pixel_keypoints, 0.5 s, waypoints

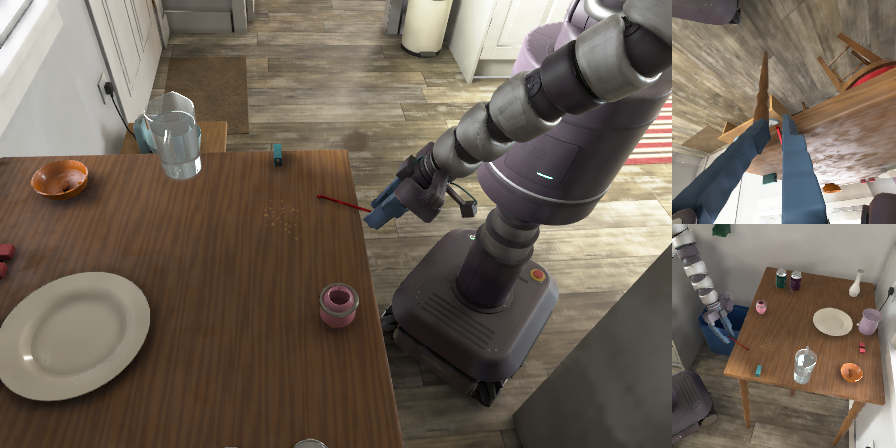R 77 -9 961, -51 44 74, -33 69 -64, 24. Camera 702, 6 -66 -75

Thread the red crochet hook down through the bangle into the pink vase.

R576450503538489494536498510
